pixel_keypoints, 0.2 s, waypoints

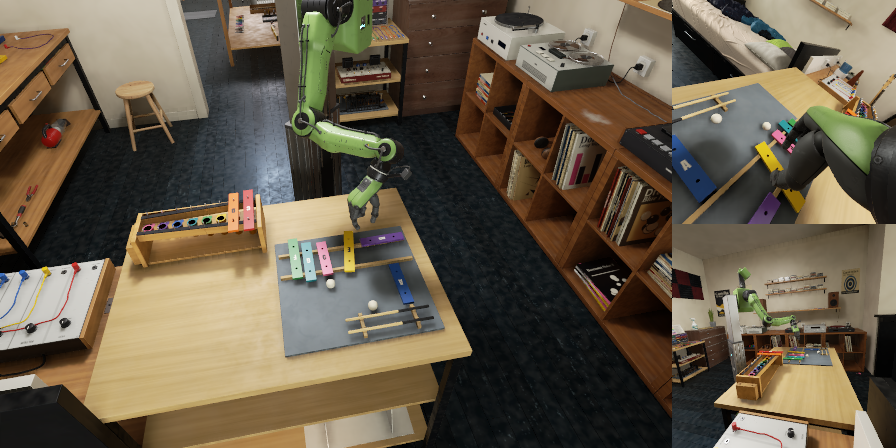R 87 -4 1215, 10 79 60, -87 37 -34, 23, tips 15 21 124, 15 73 125, 7 44 74, -10 40 66. Base. Camera 981, -3 -74 -68

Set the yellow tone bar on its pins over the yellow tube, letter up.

R517468526523512524513516532t501500501i500500500m500500500r500500500 B500500501
